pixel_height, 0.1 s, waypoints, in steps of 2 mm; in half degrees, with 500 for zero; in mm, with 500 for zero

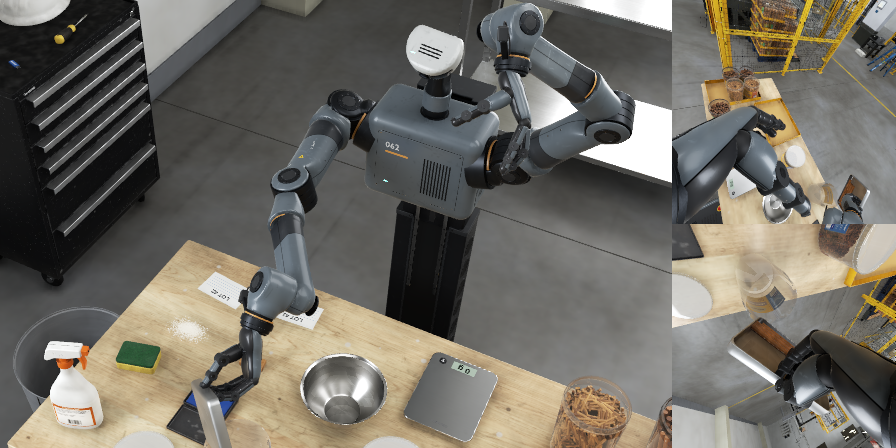R -189 1404 1037, -83 21 -52, 49 74 -47, 0, tips 17 41 121, 24 53 124, 6 54 125, -13 55 121. L 296 977 1262, -67 63 -40, -71 -40 58, 96, tips 17 13 122, 29 -106 123, 6 -107 125, -18 -107 121. Camera 2653, 3 68 73, 100 -4 0

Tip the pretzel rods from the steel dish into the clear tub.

R210385623497502506500t504528486i498482491m500488493r500496498 L481142838500500499500t500500500i500500500m500500500r500500500
